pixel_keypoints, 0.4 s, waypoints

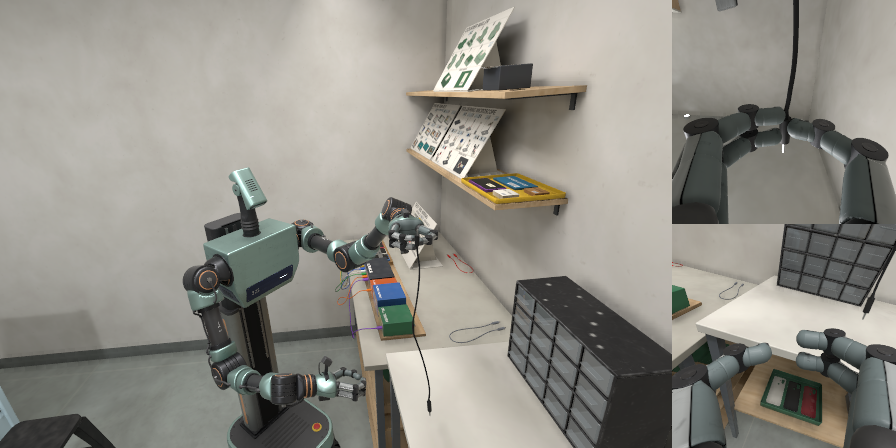R 81 460 1029, 96 3 27, 27 11 -96, 21, tips 0 -20 129, 12 19 130, -12 18 131. L 187 46 809, 4 35 -93, 100 -9 1, 3, tips 0 12 130, 12 -7 130, -12 -9 131. Base. Camera 1800, -8 -93 -35

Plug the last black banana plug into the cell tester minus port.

R487737500524726500529737500t500500500i500500500m500500500 L568501500582527500575528500t500489493i500508495m500510494 B401454603
